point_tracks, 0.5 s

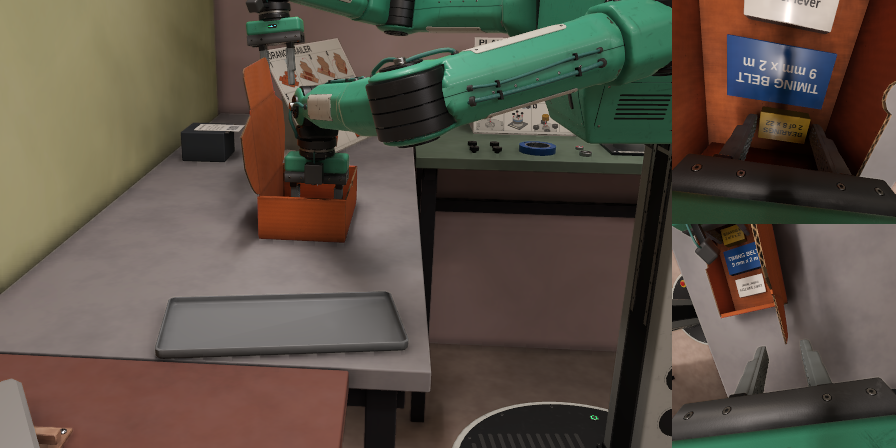R -116 -297 1563, 8 99 13, -98 5 17, 39. L -35 -10 1392, -1 95 32, 99 5 -12, 64. Base. Camera 465, 1 -95 -32
0: (273.6, 19.8, 1.548)
1: (292.5, 78.0, 1.558)
2: (264.8, 80.5, 1.568)
10: (316.1, 154.0, 1.354)
11: (338.3, 219.0, 1.387)
12: (293.4, 216.6, 1.397)
base: (0.000, 0.000, 0.000)

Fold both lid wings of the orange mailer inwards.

0: (273.6, 19.7, 1.548)
1: (292.6, 77.9, 1.558)
2: (264.9, 80.4, 1.568)
10: (319.9, 104.3, 1.319)
11: (341.8, 171.8, 1.354)
12: (297.3, 169.9, 1.363)
